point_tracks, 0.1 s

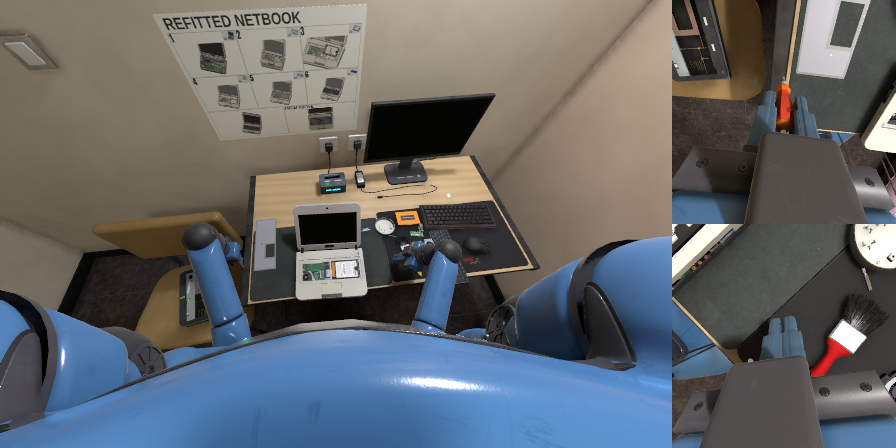R 234 133 862, -41 22 89, 43 -81 40, 3. L -342 127 773, -1 42 91, 100 -5 4, 20. Base. Head -5 60. Camera 1614, 0 -50 -87
0: (420.1, 254.9, 0.756)
1: (395.7, 260.7, 0.858)
2: (397.7, 255.3, 0.867)
10: (218.4, 249.3, 0.664)
11: (240.4, 260.0, 0.774)
12: (228.5, 260.7, 0.772)
base: (0.000, 0.000, 0.000)
head: (-0.081, 1.051)

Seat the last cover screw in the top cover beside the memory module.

0: (408.4, 248.8, 0.751)
1: (388.2, 259.6, 0.851)
2: (389.5, 253.2, 0.862)
10: (218.3, 249.3, 0.664)
11: (237.4, 260.1, 0.774)
12: (231.4, 260.5, 0.773)
